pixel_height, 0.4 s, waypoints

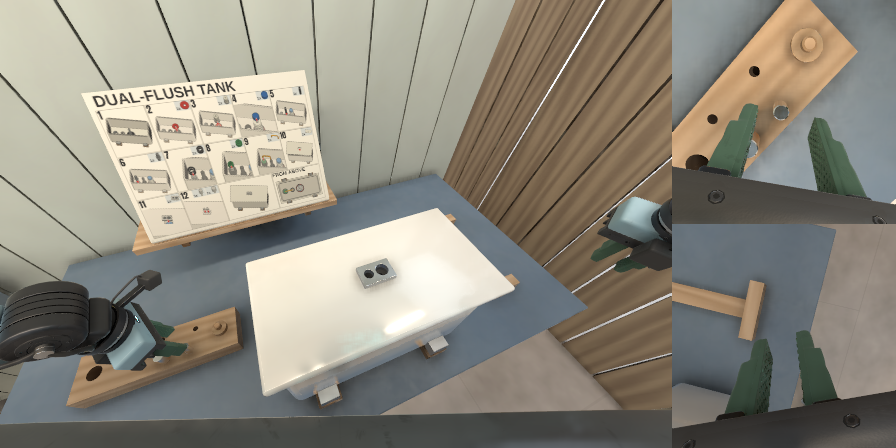R 469 334 228, 24 94 24, 73 -1 -69, 21. L -323 495 148, 15 97 18, 77 -1 -63, 42. Base. Head -1 47. Camera 617, 0 73 68, 100 0 0

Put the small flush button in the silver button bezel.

R611258283 L182346078499499500500 E500500
